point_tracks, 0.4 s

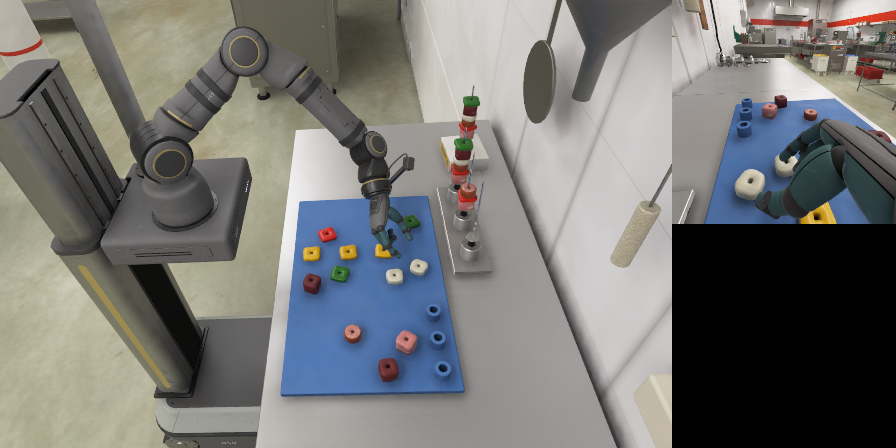R 139 44 969, 63 74 24, -53 63 -57, 26, tips 13 12 104, 13 66 105, 6 37 62. Base. Camera 794, -7 -70 -71
0: (366.2, 200.9, 0.941)
1: (406.7, 236.9, 0.982)
2: (396.7, 251.6, 0.956)
3: (0.013, 0.012, 0.104)
4: (0.013, 0.066, 0.105)
5: (0.006, 0.037, 0.062)
base: (0.000, 0.000, 0.000)

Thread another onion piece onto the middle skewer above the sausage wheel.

0: (364.8, 202.0, 0.942)
1: (404.8, 239.0, 0.982)
2: (394.2, 253.4, 0.956)
4: (0.013, 0.065, 0.105)
